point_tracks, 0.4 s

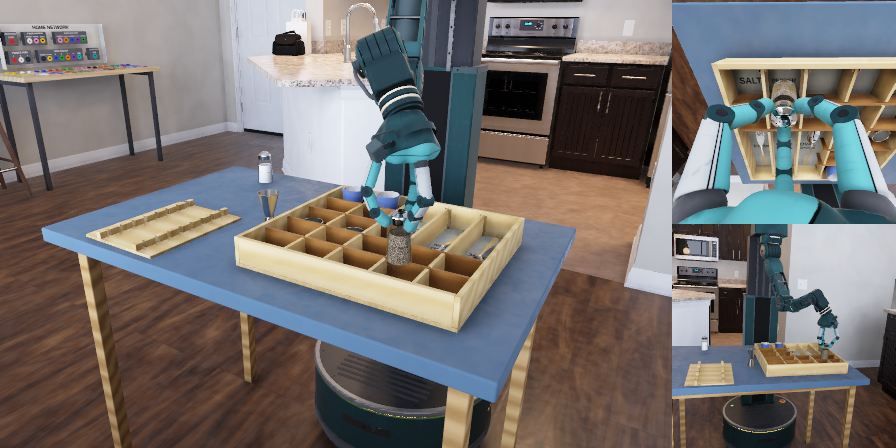R 99 -10 789, -1 93 36, -47 -32 82, 28, tips 0 -23 152, 20 11 152, -18 10 152. Base. Camera 415, 1 -93 -36
0: (404.4, 137.7, 0.745)
1: (409.5, 221.5, 0.769)
2: (391.4, 211.7, 0.808)
3: (0.000, -0.023, 0.152)
4: (0.020, 0.011, 0.152)
5: (-0.018, 0.010, 0.152)
base: (0.000, 0.000, 0.000)

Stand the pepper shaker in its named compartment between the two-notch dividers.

0: (402.5, 165.5, 0.762)
1: (404.7, 244.8, 0.792)
2: (392.4, 237.5, 0.818)
3: (0.000, -0.010, 0.146)
4: (0.005, 0.000, 0.144)
5: (-0.003, 0.002, 0.144)
